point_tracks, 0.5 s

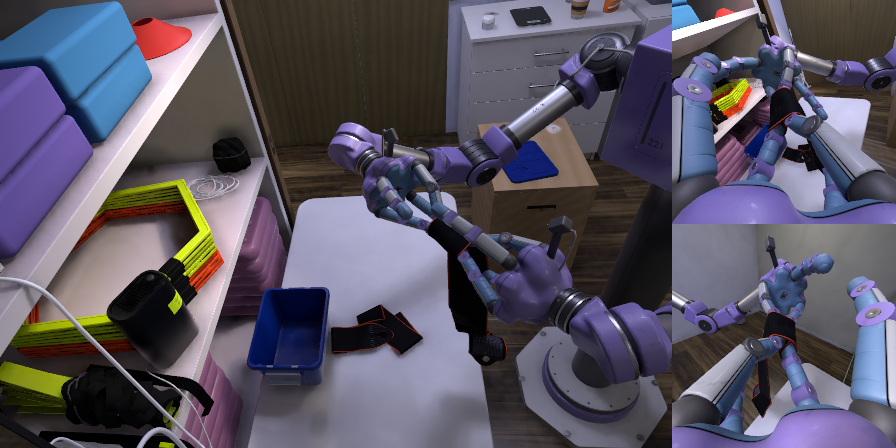R 180 1 813, 55 62 -56, -58 76 28, 0, tips 0 -11 182, 116 0 177, 0 7 182, -115 0 177. L 225 40 764, -51 -41 76, 66 -75 3, 0, tips 0 10 182, 116 0 177, 1 -9 183, -116 0 177. Camera 1140, -15 -71 -69
0: (393.1, 185.4, 0.880)
1: (437.8, 219.2, 0.810)
2: (430.7, 227.6, 0.816)
3: (0.000, -0.011, 0.182)
4: (0.116, 0.000, 0.177)
5: (0.000, 0.007, 0.182)
6: (-0.115, 0.000, 0.177)
10: (524.9, 282.1, 0.674)
11: (470.4, 241.8, 0.765)
12: (462.8, 250.6, 0.764)
13: (0.000, 0.010, 0.182)
14: (0.116, 0.000, 0.177)
15: (0.001, -0.009, 0.183)
16: (-0.116, 0.000, 0.177)

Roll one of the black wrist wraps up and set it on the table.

3: (0.000, 0.004, 0.174)
4: (0.115, 0.000, 0.177)
5: (0.000, -0.011, 0.173)
10: (524.9, 282.0, 0.674)
11: (470.4, 241.7, 0.765)
12: (462.8, 250.5, 0.764)
13: (0.000, -0.004, 0.175)
15: (0.000, 0.009, 0.174)
